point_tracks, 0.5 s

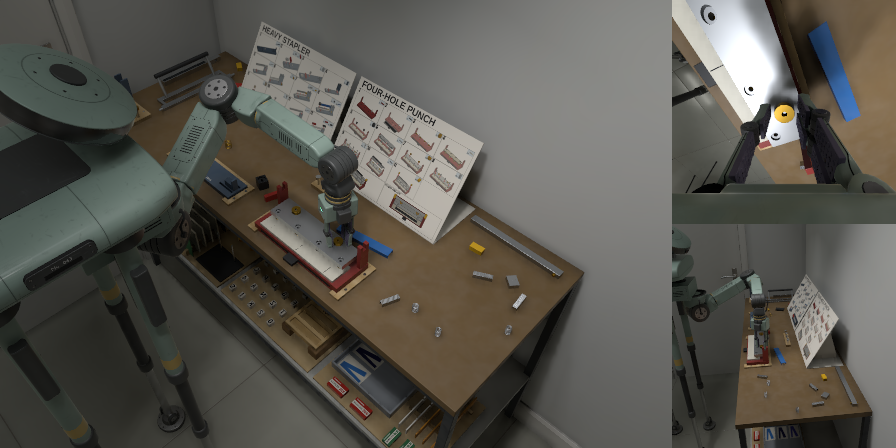R 5 36 1500, 0 68 73, 93 -28 26, 33. Base. Camera 1201, 0 -68 -73
0: (337.0, 203.7, 1.412)
1: (327.2, 240.1, 1.493)
2: (346.6, 234.2, 1.507)
base: (0.000, 0.000, 0.000)

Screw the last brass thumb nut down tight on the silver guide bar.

0: (337.1, 203.4, 1.411)
1: (333.3, 238.0, 1.496)
2: (340.7, 235.7, 1.502)
